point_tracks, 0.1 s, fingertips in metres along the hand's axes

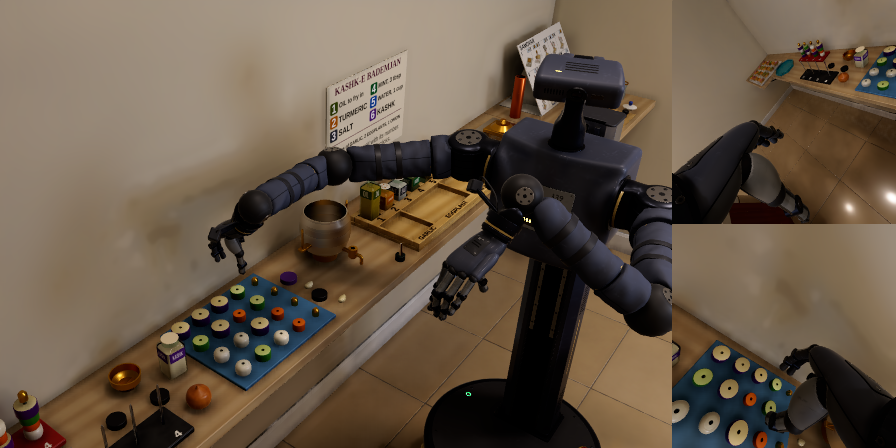R -248 90 1700, 5 81 58, -72 -37 58, 63, tips 15 8 124, 24 86 125, 7 86 125, -10 40 66, -21 39 59. L 228 134 1340, -1 85 53, 85 -27 44, 96, tips 15 12 123, 21 -106 124, 4 -106 125, -13 -107 122, -28 -104 102. Base. Camera 1192, 1 -85 -53
0: (222.4, 219.6, 1.631)
1: (241.0, 268.5, 1.676)
2: (218.3, 254.1, 1.725)
3 thumb: (0.015, 0.008, 0.124)
4 index: (0.024, 0.086, 0.125)
5 middle: (0.007, 0.086, 0.125)
6 ring: (-0.010, 0.040, 0.066)
7 little: (-0.021, 0.039, 0.059)
10: (465.0, 241.7, 1.276)
11: (482.2, 285.9, 1.365)
12: (433.3, 305.8, 1.314)
13 thumb: (0.015, 0.012, 0.123)
14 index: (0.021, -0.106, 0.124)
15 middle: (0.004, -0.106, 0.125)
16 ring: (-0.013, -0.107, 0.122)
17 little: (-0.028, -0.104, 0.102)
base: (0.000, 0.000, 0.000)

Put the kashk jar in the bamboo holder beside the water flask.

0: (222.7, 219.3, 1.631)
1: (241.2, 268.3, 1.676)
2: (218.5, 253.9, 1.725)
3 thumb: (0.015, 0.007, 0.124)
7 little: (-0.021, 0.040, 0.059)
10: (465.2, 241.4, 1.276)
11: (482.4, 285.6, 1.366)
12: (433.6, 305.5, 1.314)
base: (0.048, 0.000, 0.000)
